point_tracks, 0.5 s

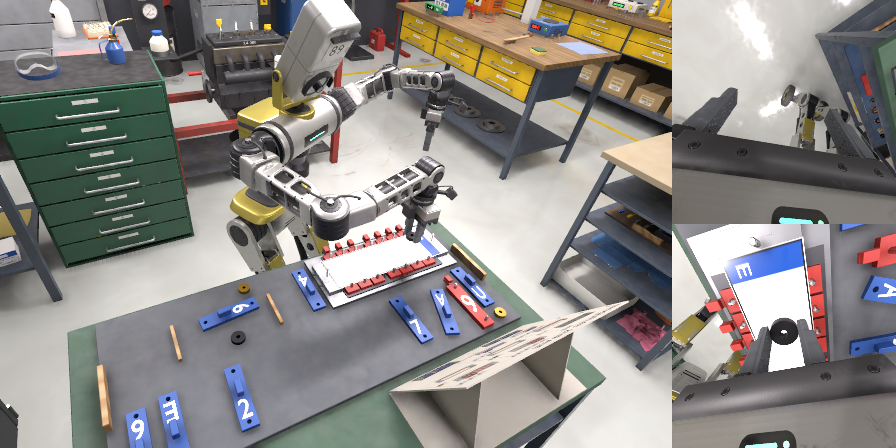R 216 29 1175, -8 77 63, 46 59 -66, 33. L 326 -295 1463, -7 77 63, -32 58 -75, 110. Base. Camera 860, 7 -77 -63
0: (420.5, 198.8, 1.100)
1: (406.2, 227.6, 1.193)
2: (417.2, 239.0, 1.158)
10: (435.6, 106.3, 1.387)
11: (425.0, 147.0, 1.415)
12: (430.6, 131.0, 1.512)
base: (0.000, 0.000, 0.000)

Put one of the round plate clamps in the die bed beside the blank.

0: (444.1, 194.4, 1.153)
1: (430.0, 223.3, 1.243)
2: (439.1, 232.0, 1.215)
10: (435.6, 106.3, 1.388)
11: (425.0, 147.0, 1.415)
12: (430.6, 131.0, 1.512)
